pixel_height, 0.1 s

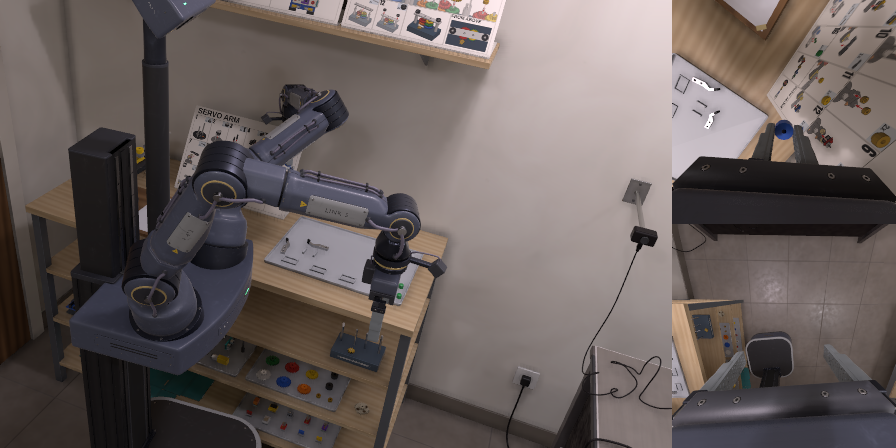R 184 776 944, 0 100 0, -23 0 -97, 110. L -39 930 1887, 0 100 0, -20 0 98, 25. Base. Camera 1136, 7 52 85, 99 -13 0

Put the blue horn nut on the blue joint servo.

R378314359500500500500 L275153216501482501488
